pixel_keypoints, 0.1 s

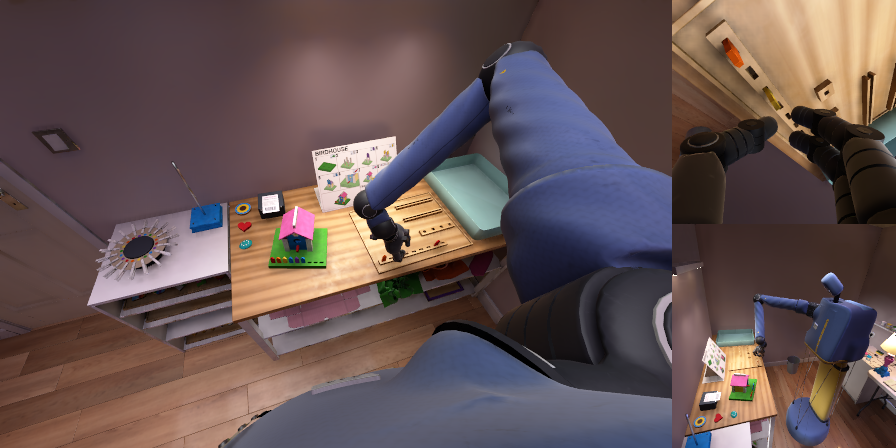R 268 94 985, 46 32 83, 21 -94 25, 13, tips 0 -19 176, 15 17 178, -15 17 178. Base. Head -22 50. Camera 912, 0 -64 -77

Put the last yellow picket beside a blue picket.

R557521502565539502566528502t500500500i500501500m500500500 B500500500
